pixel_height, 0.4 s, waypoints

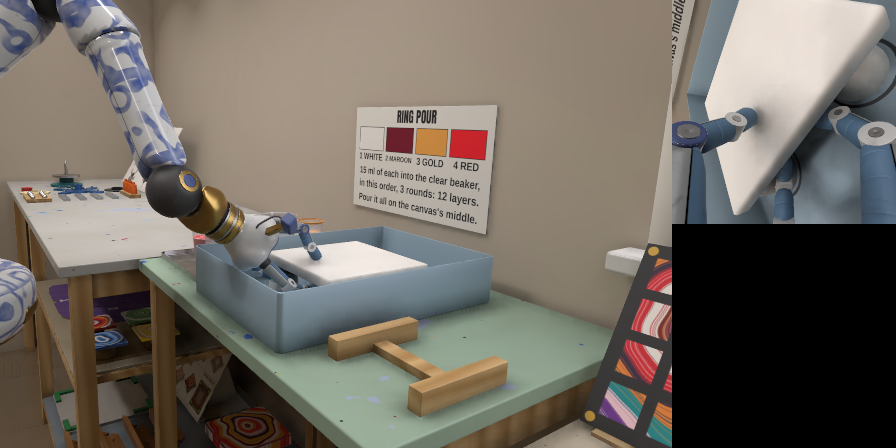R -48 237 822, 68 58 46, -48 82 -32, 57, tips 0 -37 147, 32 18 146, -31 18 146. Base. Camera 290, 1 18 98, 100 -4 0

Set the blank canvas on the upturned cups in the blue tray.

R287262073491500515499t500500500i500500500m500500500 B500500500
